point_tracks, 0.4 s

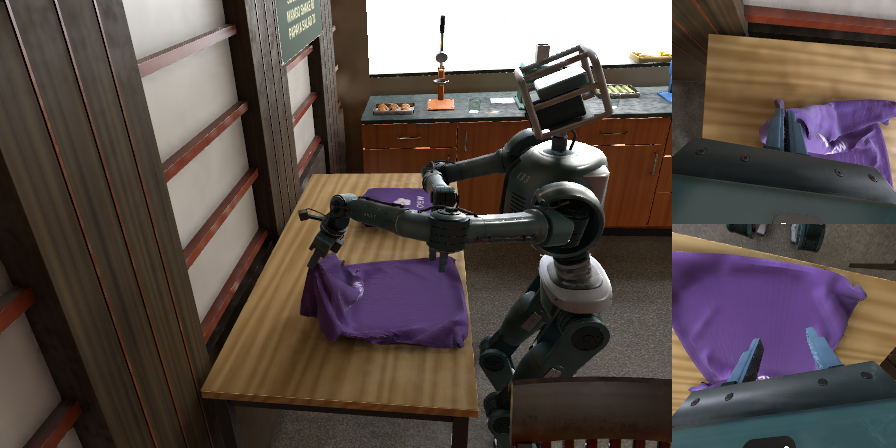R 301 114 1563, -1 91 42, 24 41 -88, 60. L -64 108 1451, -42 74 53, 32 -42 85, 4. Base. Camera 1811, -7 -88 -46
0: (439.8, 224.9, 1.513)
1: (430.8, 255.2, 1.598)
2: (441.8, 268.0, 1.527)
10: (329.5, 230.3, 1.388)
11: (313.2, 260.0, 1.461)
12: (310.1, 264.2, 1.441)
base: (0.000, 0.000, 0.000)

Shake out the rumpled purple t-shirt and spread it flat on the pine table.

0: (451.6, 238.5, 1.470)
1: (445.9, 269.1, 1.556)
2: (450.0, 283.0, 1.483)
10: (329.5, 230.3, 1.387)
11: (312.9, 260.3, 1.459)
12: (310.3, 263.9, 1.442)
